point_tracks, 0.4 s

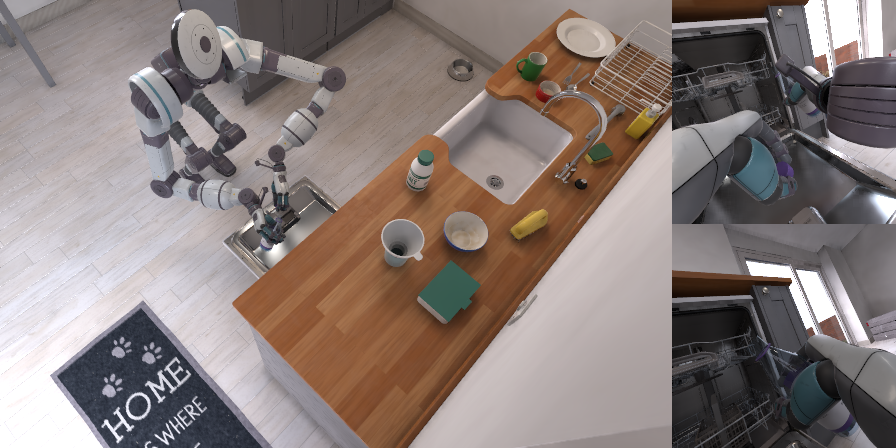R -248 59 2081, 79 60 13, -24 49 -84, 11, tips 21 41 151, 30 80 153, 6 67 152. L -283 -88 2255, -17 81 56, -49 -56 66, 21, tips 24 -35 154, 31 -76 155, 6 -77 154. Base. Camera 2147, 5 -48 -87
0: (258.4, 220.0, 2.066)
1: (281.1, 234.3, 2.094)
2: (278.7, 237.9, 2.068)
3: (0.021, 0.041, 0.151)
4: (0.030, 0.080, 0.153)
5: (0.006, 0.067, 0.152)
10: (279.7, 183.9, 2.187)
11: (275.5, 202.8, 2.268)
12: (278.9, 207.3, 2.241)
13: (0.024, -0.035, 0.154)
14: (0.031, -0.076, 0.155)
15: (0.006, -0.077, 0.154)
base: (0.000, 0.000, 0.000)

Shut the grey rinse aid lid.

0: (258.5, 219.9, 2.065)
1: (280.7, 234.9, 2.089)
2: (279.2, 237.2, 2.073)
3: (0.024, 0.061, 0.146)
4: (0.030, 0.069, 0.151)
5: (0.006, 0.063, 0.151)
10: (290.4, 178.8, 2.086)
11: (280.8, 197.8, 2.157)
12: (284.8, 201.0, 2.149)
13: (0.024, -0.043, 0.152)
14: (0.030, -0.070, 0.152)
15: (0.006, -0.074, 0.153)
